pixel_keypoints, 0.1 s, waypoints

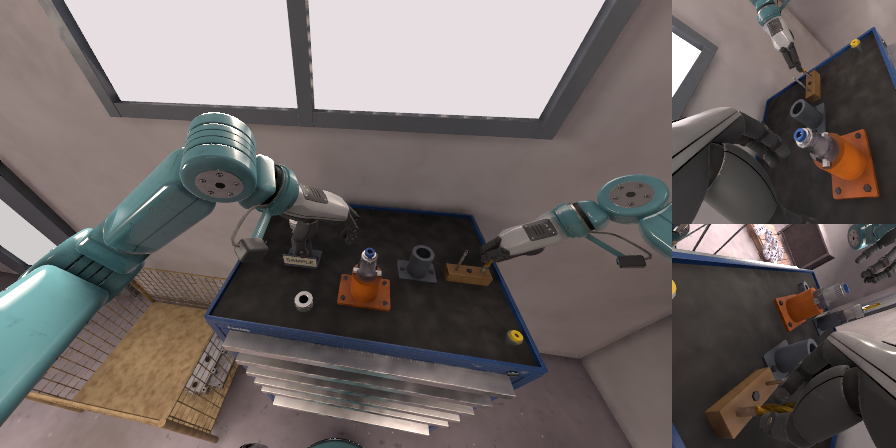R 356 78 508, -3 49 87, -100 6 -6, 5, tips 16 33 125, 16 62 126, 6 44 74. L -17 36 400, -1 64 77, -91 31 -27, 68, tips 15 -6 124, 21 -89 126, 4 -88 125. Base. Camera 479, 0 -75 -66

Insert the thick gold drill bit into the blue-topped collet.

R697513497659549498651549499t499504500i501491500m501500500 L466512670455593594487556629t500500500i500501500m500500500 B500500500
